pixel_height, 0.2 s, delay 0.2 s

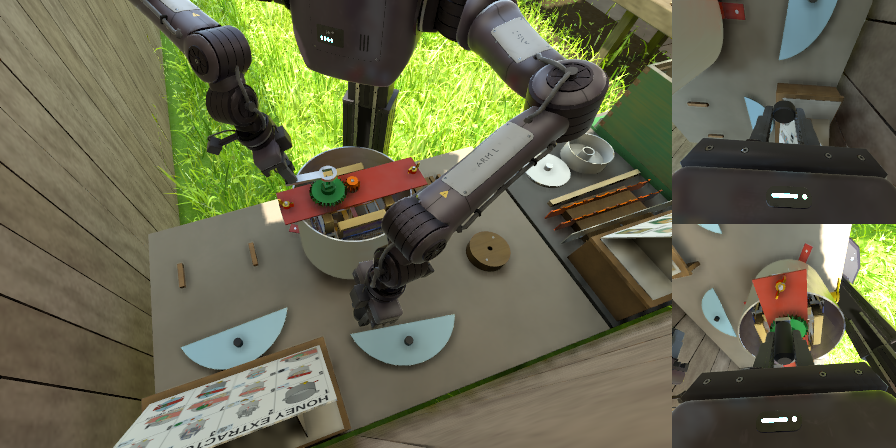R -109 565 485, 33 94 8, -23 0 97, 23. L 42 682 211, -25 97 -7, 30 0 -95, 31. Base. Camera 945, -1 85 53, 100 1 0

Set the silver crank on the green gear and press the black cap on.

R291179354500490500478 L360311264500500500469 B500500500
